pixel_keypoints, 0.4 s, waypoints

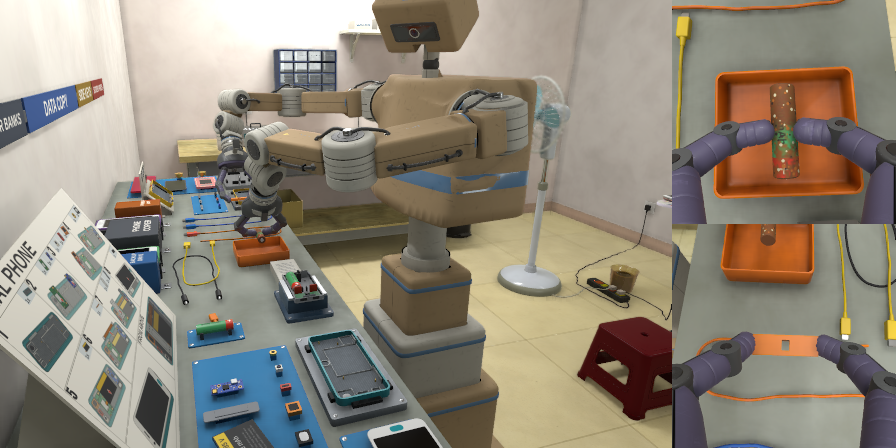R -263 -74 1300, 21 91 -36, -95 10 -30, 40, tips 0 -28 145, 0 29 146. L -188 26 1170, -18 60 78, 95 -10 29, 12, tips 0 15 130, 0 -14 131. Base. Camera 460, 0 -95 -32

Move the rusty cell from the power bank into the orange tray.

R398402500411457498395460502t500540480i500443463 L427484508427527506419528509t500493496i500509495 B500500500
